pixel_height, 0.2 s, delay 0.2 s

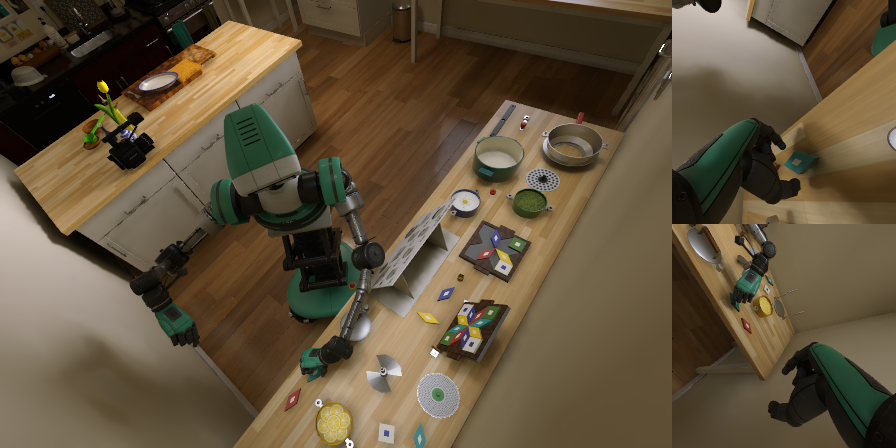R -644 944 257, -22 89 -40, 87 0 -50, 28, tips 15 17 125, 15 77 126, 6 44 74, -10 40 66, -21 39 59. L -309 1225 202, -18 88 -43, 93 0 -37, 31, tips 15 -15 124, 15 -79 125, 6 -43 74, -10 -40 66, -21 -39 60. Base. Camera 1260, -16 82 55, 98 19 0

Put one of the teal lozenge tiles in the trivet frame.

R187338316 L314371018499500501493t500493500i500505500m500500499r500500499 B500500500
